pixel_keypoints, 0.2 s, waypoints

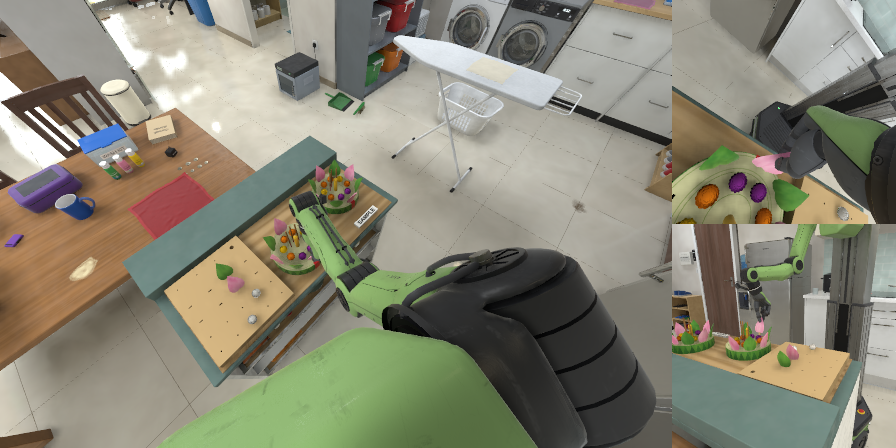R -69 99 834, -32 41 86, 65 75 -12, 0, tips 15 39 124, 16 56 125, 7 45 63, -10 43 56. Base. Head -28 58. Camera 897, 0 -53 -85

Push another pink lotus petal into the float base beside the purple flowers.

R489524503t502511496i502490497m500500500r500499501
